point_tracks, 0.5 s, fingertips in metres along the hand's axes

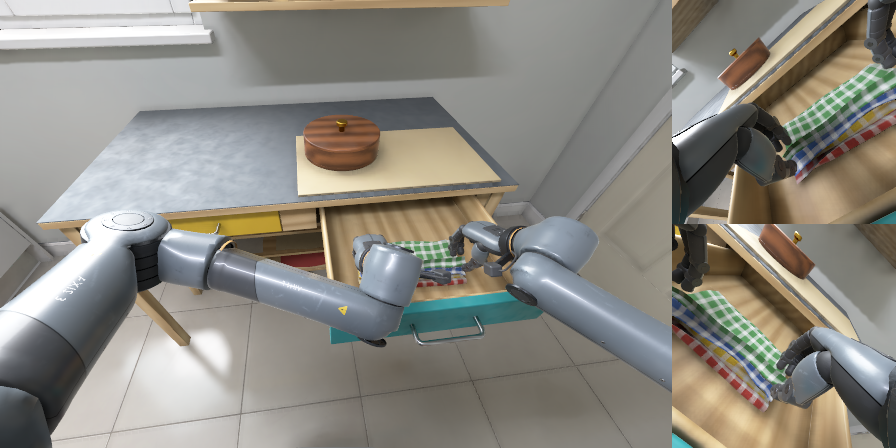R 284 77 616, -3 62 78, -24 -76 60, 23, tips 17 27 124, 25 66 124, 6 67 125, -13 40 66. L 79 100 595, -1 61 79, 11 79 -60, 23, tips 17 -27 123, 25 -67 125, 6 -67 124, -13 -40 67. Base. Head 0 45. Camera 1219, 0 -71 -71
0: (485.2, 224.1, 0.523)
1: (466.1, 265.3, 0.603)
2: (456.1, 249.2, 0.629)
3 thumb: (0.017, 0.027, 0.124)
4 index: (0.025, 0.066, 0.124)
5 middle: (0.006, 0.067, 0.125)
6 ring: (-0.013, 0.040, 0.066)
10: (379.1, 237.5, 0.500)
11: (373.2, 277.8, 0.582)
12: (369.5, 260.1, 0.608)
13 thumb: (0.017, -0.027, 0.123)
14 index: (0.025, -0.067, 0.125)
15 middle: (0.006, -0.067, 0.124)
16 ring: (-0.013, -0.040, 0.067)
base: (0.000, 0.000, 0.000)
head: (-0.002, 0.785)

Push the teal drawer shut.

0: (489.3, 217.6, 0.508)
1: (469.4, 261.3, 0.588)
2: (459.2, 245.0, 0.614)
5 middle: (0.006, 0.066, 0.124)
6 ring: (-0.013, 0.041, 0.066)
10: (379.9, 229.7, 0.486)
11: (374.3, 273.0, 0.567)
12: (370.5, 255.2, 0.594)
14 index: (0.026, -0.068, 0.124)
head: (0.000, 0.785)
